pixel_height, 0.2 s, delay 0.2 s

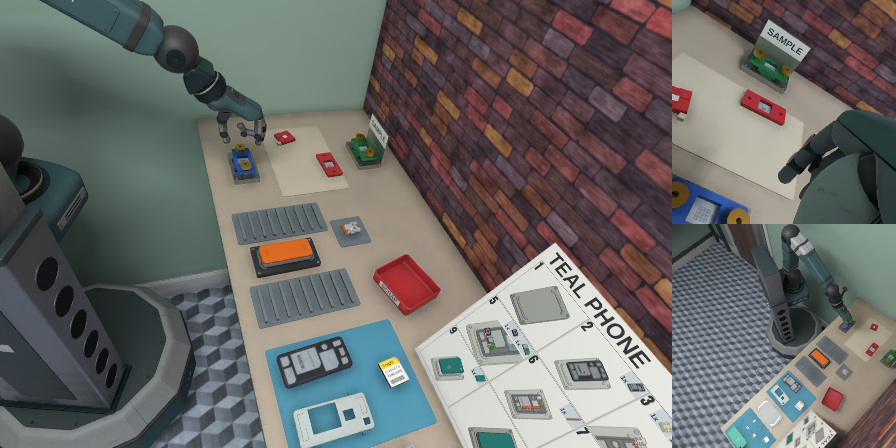R -125 550 743, -5 99 11, 99 3 12, 33, tips 15 14 124, 15 80 125, 6 44 74. Base. Camera 665, 11 72 68, 99 -15 0

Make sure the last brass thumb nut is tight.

R239126145488482504512t500492500i500508500m500500500 B500500500
